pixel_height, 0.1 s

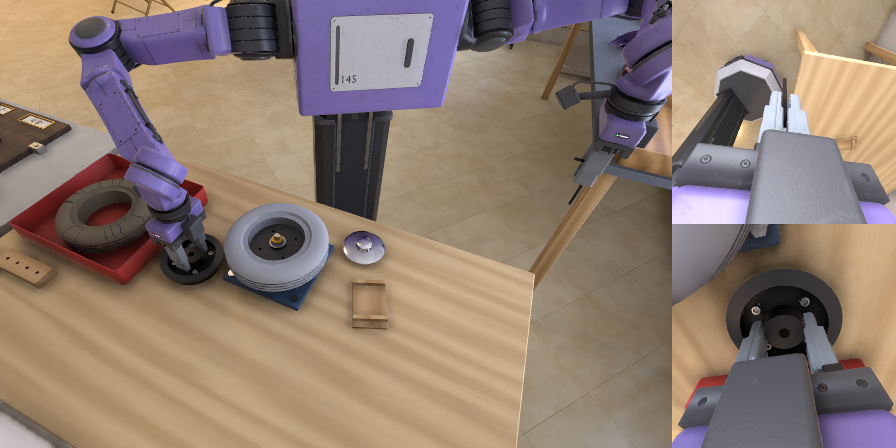R -282 606 474, 0 100 0, -40 0 -91, 43. L 436 410 502, 0 100 0, -43 0 -90, 8. Base. Camera 637, 1 73 68, 100 -2 0

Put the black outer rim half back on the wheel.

R188248047500500500490 L584174227500500500492 B500500500
